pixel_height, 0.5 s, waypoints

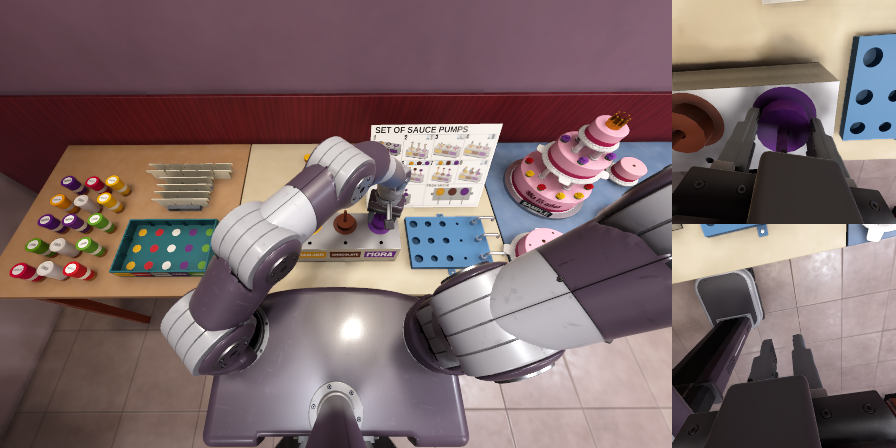R 411 563 133, 0 100 0, 100 0 0, 21. L 139 744 409, -1 100 0, 97 1 -24, 54. Base. Head 0 62. Camera 881, 0 88 47, 100 0 0

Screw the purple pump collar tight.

R534294317500500500500 L379219135499624499495 B500500500
